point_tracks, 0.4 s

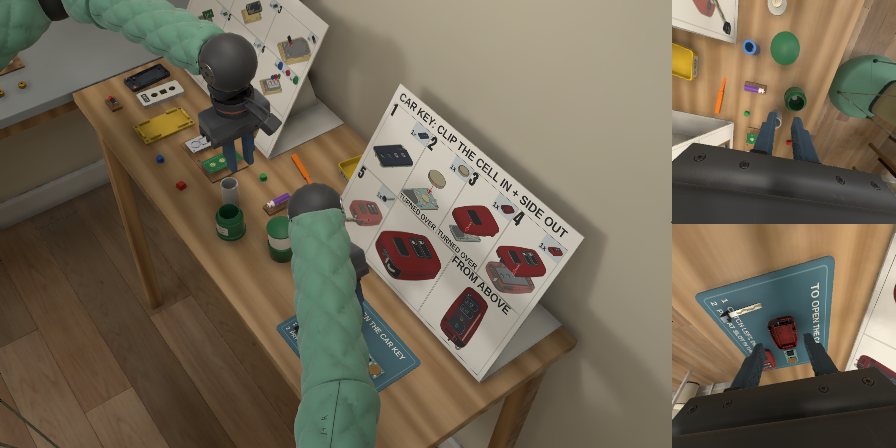R 11 156 1278, 20 84 51, 82 -42 38, 54. L -165 -109 1333, -1 65 76, -81 44 -38, 22. Base. Camera 1116, 1 -65 -76
0: (326.8, 258.2, 1.217)
1: (322.9, 328.2, 1.264)
2: (359.8, 307.0, 1.292)
10: (232.8, 105.9, 1.242)
11: (228.7, 164.3, 1.325)
12: (249.6, 154.4, 1.342)
base: (0.000, 0.000, 0.000)

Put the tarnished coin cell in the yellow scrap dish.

0: (375.0, 289.9, 1.079)
1: (344.2, 340.2, 1.164)
2: (383.7, 316.9, 1.192)
10: (247.6, 124.5, 1.222)
11: (242.5, 182.6, 1.305)
12: (263.5, 172.3, 1.321)
base: (0.000, 0.000, 0.001)
